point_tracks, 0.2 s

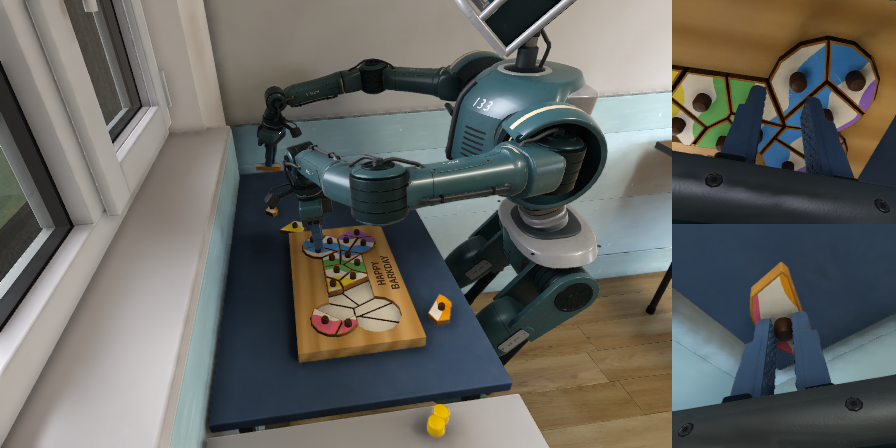R -213 -203 1381, -16 80 58, -28 53 -80, 14. L -41 36 1004, 14 83 54, -5 -54 84, 28. Base. Camera 656, -4 -84 -55
0: (272.2, 125.9, 1.311)
1: (271.4, 158.2, 1.395)
2: (267.2, 162.5, 1.367)
10: (308.8, 194.0, 0.939)
11: (317.4, 232.5, 1.024)
12: (317.7, 244.1, 0.984)
base: (0.000, 0.000, 0.000)

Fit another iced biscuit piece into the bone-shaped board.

0: (276.2, 125.9, 1.265)
1: (272.7, 160.5, 1.341)
2: (272.1, 164.7, 1.315)
10: (315.0, 199.2, 0.911)
11: (322.8, 238.2, 0.997)
12: (323.3, 250.4, 0.956)
